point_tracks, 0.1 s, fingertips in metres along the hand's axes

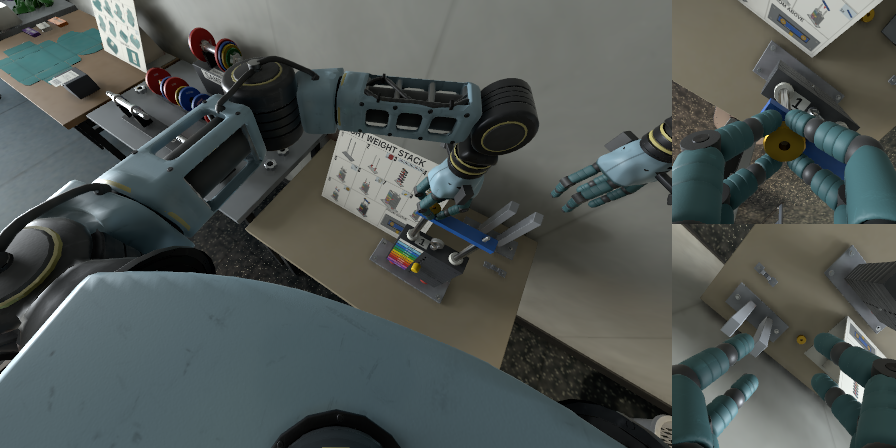R 499 -55 463, 1 45 90, -98 16 -8, 44, tips 18 -30 131, 19 30 131, -19 30 131, -19 -30 131. L 208 -34 479, 1 44 90, 100 -1 0, 2, tips 19 8 128, 19 -9 129, -19 -9 128, -19 10 129. Base. Camera 783, 0 -44 -90
0: (648.9, 154.6, 0.355)
1: (590.3, 194.0, 0.465)
2: (562.4, 198.7, 0.460)
3 thumb: (0.018, -0.030, 0.131)
4 index: (0.019, 0.030, 0.131)
5 middle: (-0.019, 0.030, 0.131)
6 ring: (-0.019, -0.030, 0.131)
10: (460.1, 170.2, 0.371)
11: (437.5, 206.9, 0.479)
12: (427.3, 207.0, 0.479)
13 thumb: (0.019, 0.008, 0.128)
14 index: (0.019, -0.009, 0.129)
15 middle: (-0.019, -0.009, 0.128)
16 ring: (-0.019, 0.010, 0.129)
base: (0.000, 0.000, 0.000)

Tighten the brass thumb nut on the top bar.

0: (648.8, 154.5, 0.355)
1: (590.3, 193.9, 0.465)
2: (562.2, 198.7, 0.460)
3 thumb: (0.018, -0.030, 0.130)
10: (460.6, 168.8, 0.369)
11: (437.2, 205.7, 0.477)
12: (428.0, 206.4, 0.477)
13 thumb: (0.018, 0.006, 0.127)
14 index: (0.019, 0.000, 0.124)
15 middle: (-0.019, -0.001, 0.125)
16 ring: (-0.019, 0.000, 0.125)
